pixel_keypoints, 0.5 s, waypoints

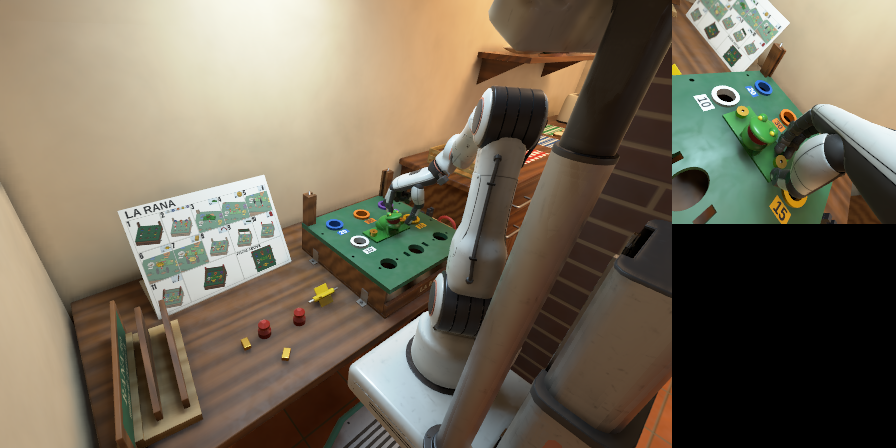R 223 -21 1141, -5 85 52, -88 -29 38, 27, tips 21 41 176, 34 90 178, 9 90 178, -14 57 94, -30 56 84. Base. Camera 705, 5 -85 -52

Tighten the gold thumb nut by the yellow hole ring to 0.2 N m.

R570442500567491504560487496t500510498i499489498m499490498r500500500l500500500 B500500500
